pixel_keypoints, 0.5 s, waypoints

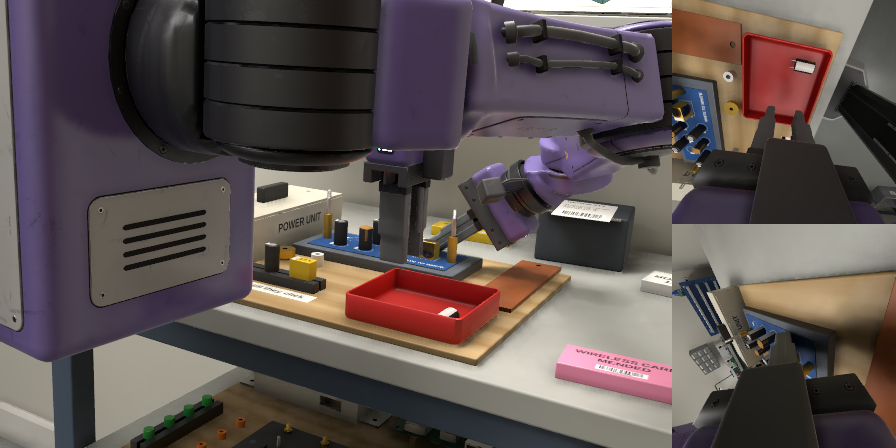R 135 24 1012, -70 48 53, 50 86 -13, 0. L 69 24 812, -4 97 24, -52 19 -84, 26. Base. Camera 288, 5 -97 -23

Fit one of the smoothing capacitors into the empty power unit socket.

R674471504597532503604551503 L466346593450506592473496588 B500500500
